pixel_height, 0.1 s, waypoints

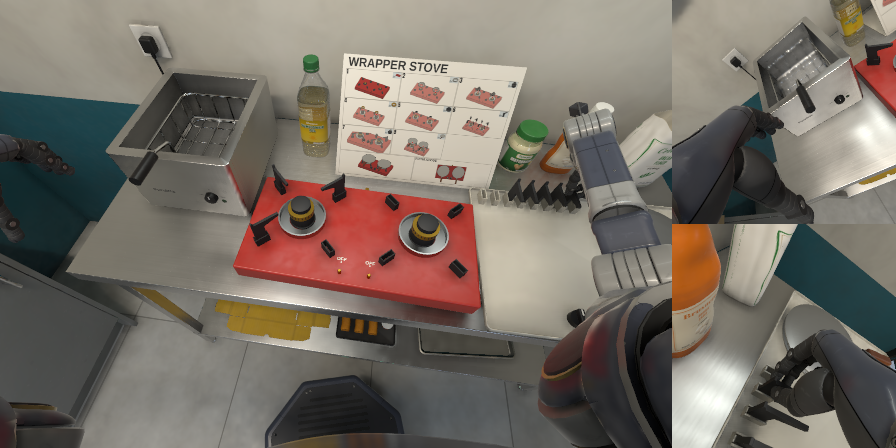R 582 593 474, 1 99 11, 99 0 -13, 2, tips 15 38 124, 24 54 125, 6 54 125, -10 41 62, -21 39 56. L -424 354 270, 0 100 0, -8 0 -100, 96, tips 15 12 123, 21 -106 124, 4 -106 125, -13 -107 122, -28 -104 102. Base. Head -7 57. Camera 666, 0 84 54, 100 0 0

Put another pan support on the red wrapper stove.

R581183101500499499498t502511496i498494498m500496498r500500497l500500497 L039197312500499500500 B500500500 E501498
